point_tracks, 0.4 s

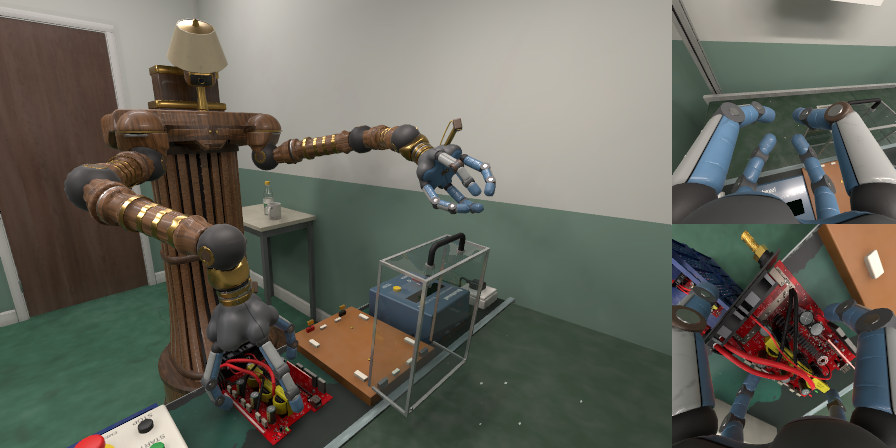R -157 306 673, 15 94 30, 72 10 -68, 195, tips 0 -118 175, 85 0 179, 0 122 173, -70 0 179. L 310 -57 748, 41 63 -66, -40 -53 -75, 42, tips 0 30 179, 31 0 178, 0 -31 179, -30 0 178. Camera 500, -2 -97 -26
0: (243.0, 324.8, 0.637)
1: (229.6, 355.7, 0.746)
2: (290.9, 400.7, 0.599)
3: (0.000, -0.118, 0.175)
4: (0.085, 0.000, 0.179)
5: (0.000, 0.122, 0.173)
6: (-0.070, 0.000, 0.179)
10: (440.8, 169.1, 0.827)
11: (472.9, 188.9, 0.725)
12: (475.4, 205.0, 0.771)
13: (0.000, 0.030, 0.179)
14: (0.031, 0.000, 0.178)
15: (0.000, -0.031, 0.179)
16: (-0.030, 0.000, 0.178)

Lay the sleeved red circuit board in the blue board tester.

0: (243.0, 324.9, 0.637)
1: (232.2, 357.6, 0.739)
2: (287.0, 397.9, 0.607)
3: (0.000, -0.092, 0.179)
4: (0.072, 0.000, 0.179)
5: (0.000, 0.097, 0.179)
6: (-0.065, 0.000, 0.179)
10: (440.7, 169.3, 0.827)
11: (472.7, 189.3, 0.725)
12: (475.2, 205.3, 0.771)
13: (0.000, 0.031, 0.179)
16: (-0.031, 0.000, 0.178)
